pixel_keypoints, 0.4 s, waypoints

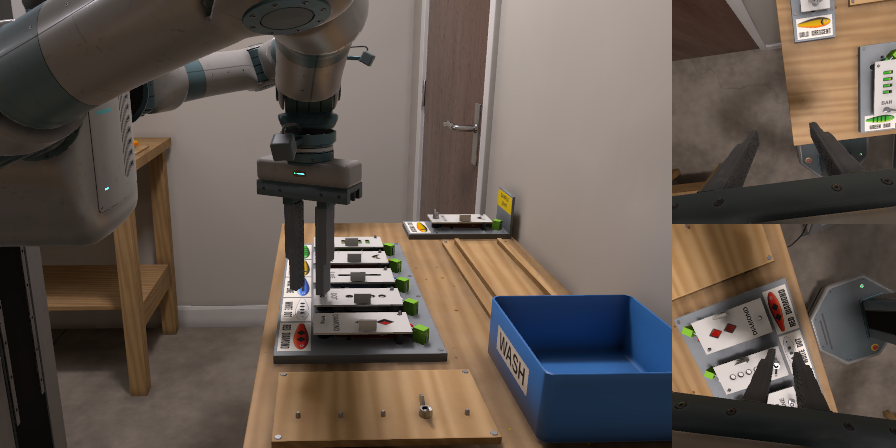R -35 77 801, 0 96 28, -90 -12 41, 28. L -23 -143 1243, -1 96 29, 5 29 -96, 80. Base. Camera 350, 0 -96 -28

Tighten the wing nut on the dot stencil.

R460450524475580527447574518 L489308500 B500500500
